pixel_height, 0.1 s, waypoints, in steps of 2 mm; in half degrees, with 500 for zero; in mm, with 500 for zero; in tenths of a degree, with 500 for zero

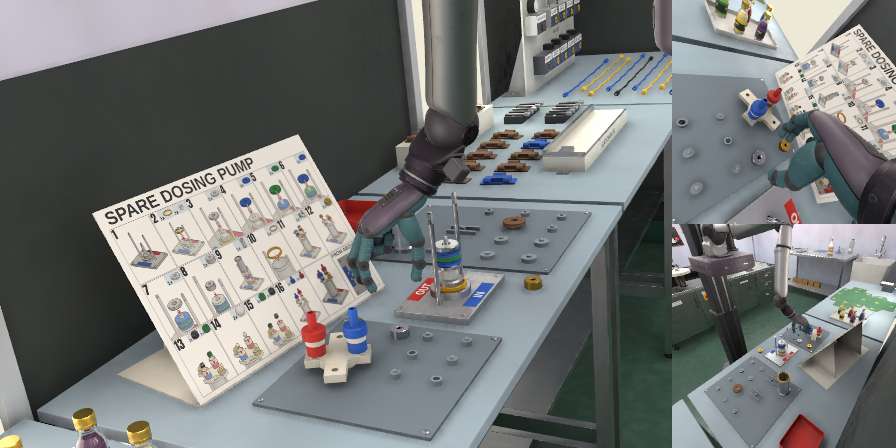R 19 472 1105, 0 100 -1, -99 0 -17, 52, tips 15 13 125, 24 80 125, 6 81 126, -10 40 66, -21 39 59. Base. Camera 1369, -4 32 95, 99 13 0

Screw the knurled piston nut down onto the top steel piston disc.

R392285442500499500500t500499500i500501500m500501500r500500500l500501499 B500500500
